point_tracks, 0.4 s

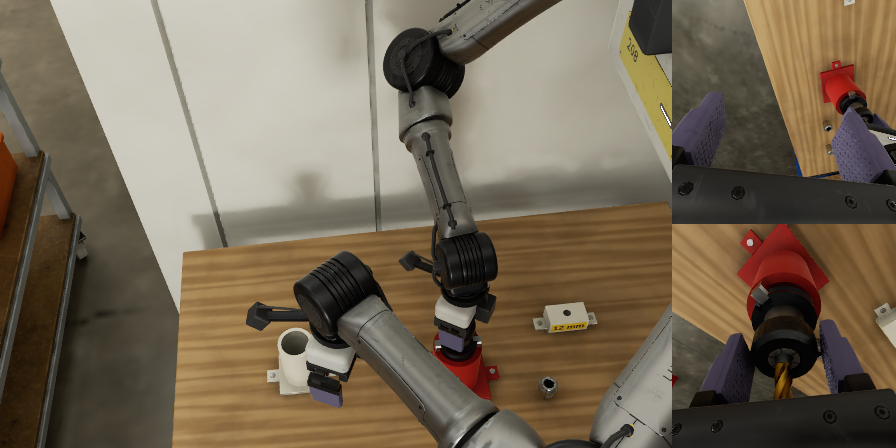R 198 161 1255, 7 63 77, 48 -70 53, 58. L 7 178 1020, 4 58 81, 35 -77 54, 94. Base. Camera 1262, -7 -63 -77
0: (463.2, 280.9, 1.162)
1: (449.5, 343.2, 1.234)
2: (468.9, 305.5, 1.275)
10: (337.1, 315.0, 0.923)
11: (355.2, 323.2, 1.051)
12: (325.1, 399.1, 0.990)
base: (0.000, 0.000, 0.000)

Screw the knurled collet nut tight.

0: (462.8, 281.4, 1.161)
1: (471.2, 343.7, 1.231)
2: (447.5, 305.7, 1.278)
10: (337.2, 315.0, 0.923)
11: (355.3, 323.2, 1.051)
12: (325.2, 399.2, 0.990)
